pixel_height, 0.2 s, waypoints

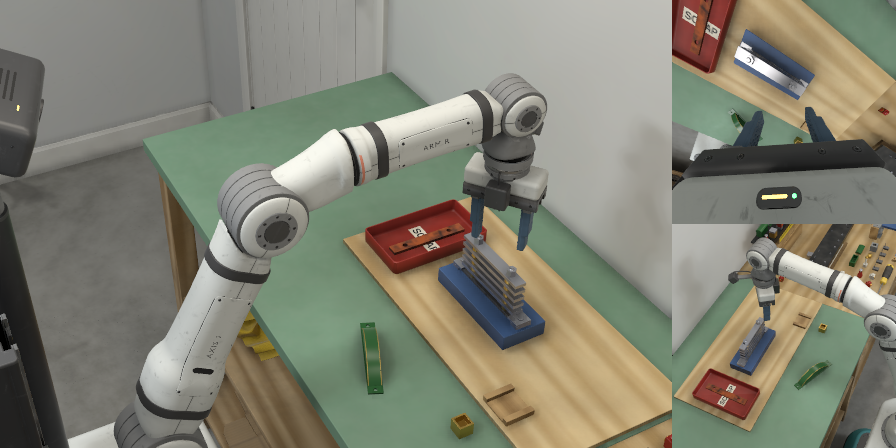R 235 952 1193, 0 100 0, 90 0 -44, 60. Base. Camera 1154, -1 62 79, 100 1 0

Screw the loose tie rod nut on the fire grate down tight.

R482231218500500500500 B500500500
